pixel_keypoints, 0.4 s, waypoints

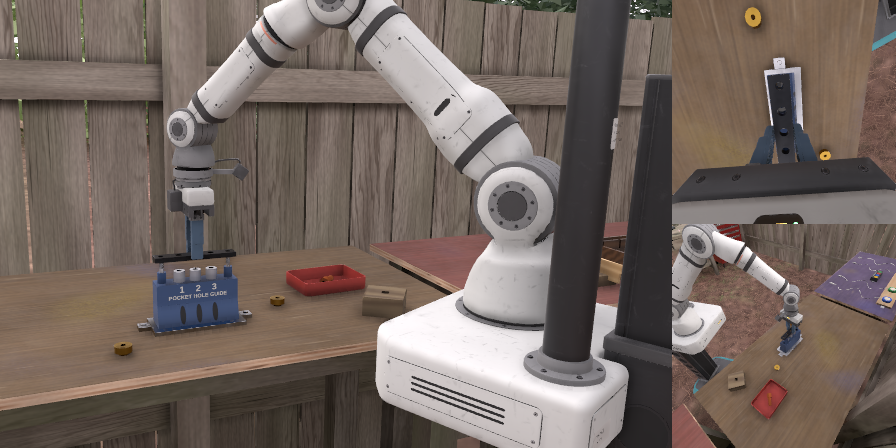R -260 48 1268, -2 98 21, 43 20 -88, 26. Base. Camera 469, 3 -98 -21

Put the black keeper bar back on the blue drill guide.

R358450502357542497361549507
